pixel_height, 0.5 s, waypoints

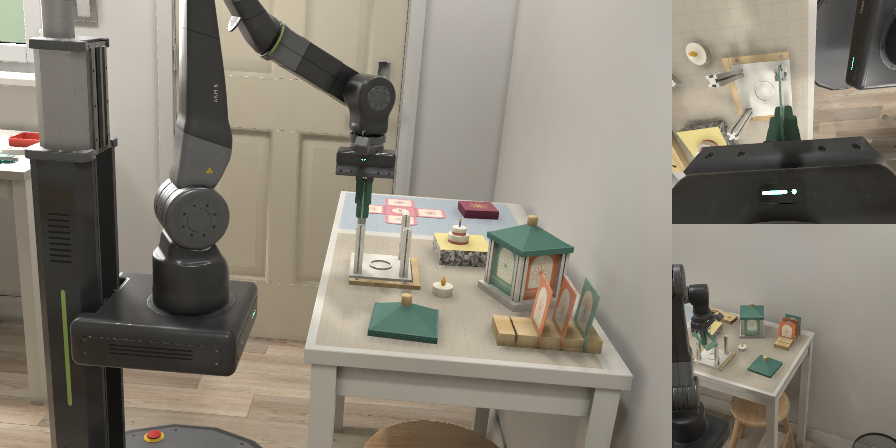R 74 393 1323, 0 100 -2, -100 0 7, 1. Base. Camera 517, 2 30 95, 100 -6 0

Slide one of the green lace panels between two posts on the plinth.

R363188168500500500499 B500500500
